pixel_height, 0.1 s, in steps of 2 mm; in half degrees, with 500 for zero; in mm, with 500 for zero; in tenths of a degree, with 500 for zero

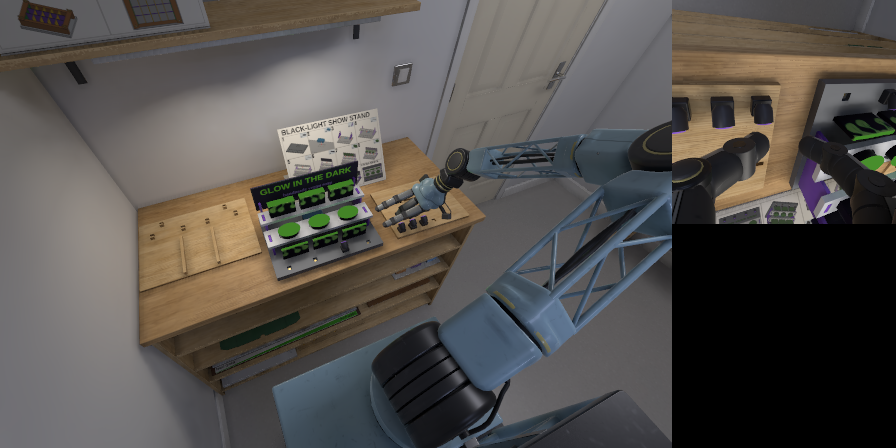R 250 815 723, -45 89 9, -82 -37 -44, 28, tips 0 -27 176, 30 123 158, 0 25 178, -30 124 157. Base. Camera 1780, 0 77 64, 100 0 0

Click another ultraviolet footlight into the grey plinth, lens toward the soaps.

R420209482499501502501t500500500i500501499m500500500r500500500
